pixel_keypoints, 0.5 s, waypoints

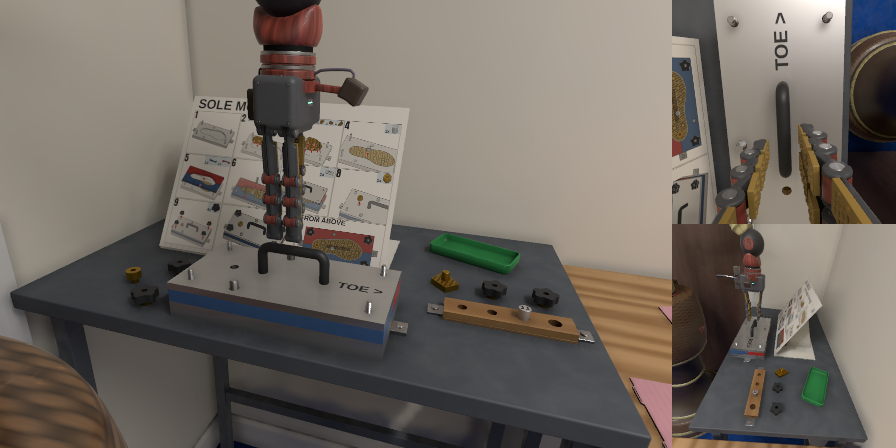R -60 -5 537, -3 93 36, -28 33 -90, 26. Camera 320, 3 -94 -35

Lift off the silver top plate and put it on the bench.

R451395522
